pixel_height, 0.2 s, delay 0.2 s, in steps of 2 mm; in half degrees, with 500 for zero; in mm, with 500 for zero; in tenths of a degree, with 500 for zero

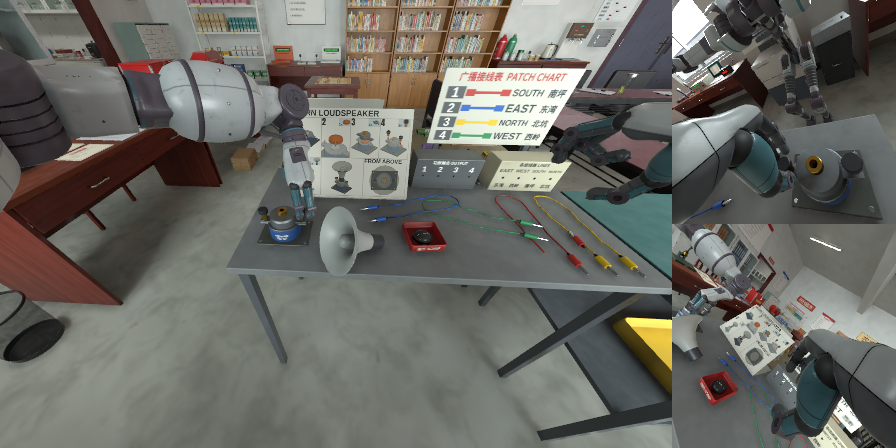R 423 197 353, -13 89 44, -47 -44 76, 38, tips 22 18 144, 22 98 145, 9 54 93. L -100 374 491, -2 100 0, -38 -1 92, 30, tips 22 -33 153, 30 -84 154, 5 -83 155. Base. Camera 1273, 0 66 75, 100 0 0

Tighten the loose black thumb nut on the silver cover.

R575174538500500500501t500501500i500500500m500500500 L299207450501402498498t500500500i500501500 B500500500
